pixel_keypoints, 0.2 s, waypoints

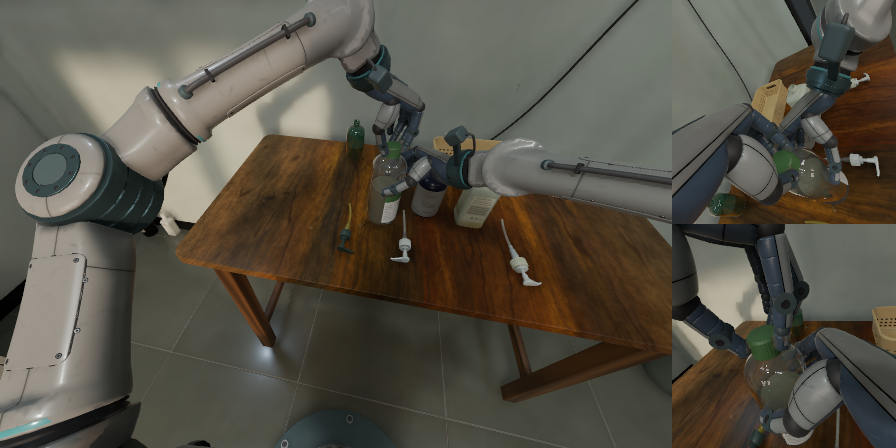R 109 -94 530, -77 37 52, 12 -71 69, 64, tips 15 10 123, 21 91 122, 4 87 124, -13 84 120, -28 83 106. L 109 -141 472, 0 69 73, -91 31 -29, 22, tips 13 -29 122, 22 -64 122, 2 -69 123, -13 -62 119, -28 -64 108. Camera 493, 0 -68 -73

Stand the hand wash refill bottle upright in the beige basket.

R607387494551448507550418486t501545483i501474501m500481497r501495500l500500500 L569279504546388502567381506t499502499i499496500m500497500r500497500l500497500
